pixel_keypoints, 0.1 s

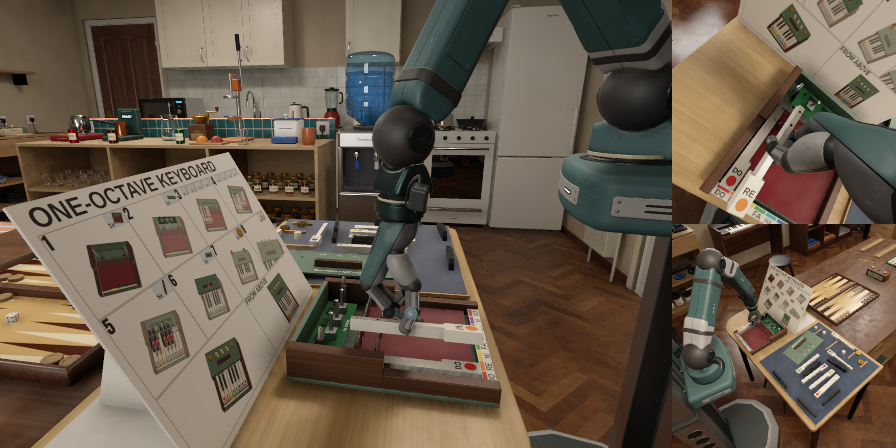R 111 125 535, 58 82 5, -76 51 40, 0, tips 45 60 110, 21 49 121, 5 40 64. Base. Camera 341, -1 -96 -28

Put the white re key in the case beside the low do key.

R532532506588637506576645506t497499502i500500500m500500500 B500500500
